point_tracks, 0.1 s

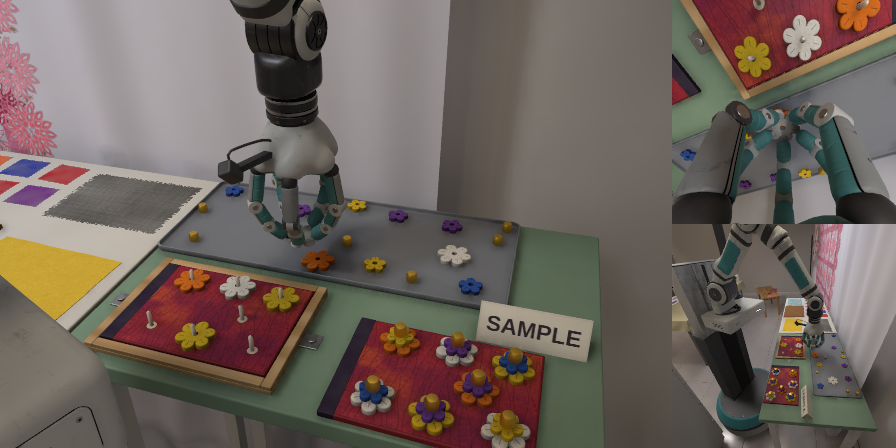R -45 2 787, 3 84 55, 11 -54 83, 30, tips 0 -22 146, 22 -7 147, 13 19 146, -14 19 146, -22 -7 147. Base. Camera 491, -3 -85 -53
0: (293.3, 139.0, 0.722)
1: (296.4, 235.2, 0.767)
2: (302.6, 214.0, 0.808)
3: (0.000, -0.022, 0.146)
4: (0.022, -0.007, 0.147)
5: (0.013, 0.019, 0.146)
6: (-0.014, 0.019, 0.146)
7: (-0.022, -0.007, 0.147)
base: (0.000, 0.000, 0.000)

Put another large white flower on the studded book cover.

0: (277.5, 154.7, 0.680)
1: (282.6, 252.1, 0.730)
2: (287.8, 235.7, 0.759)
3: (0.000, -0.021, 0.145)
4: (0.017, -0.006, 0.144)
5: (0.011, 0.016, 0.144)
6: (-0.011, 0.015, 0.145)
7: (-0.017, -0.006, 0.145)
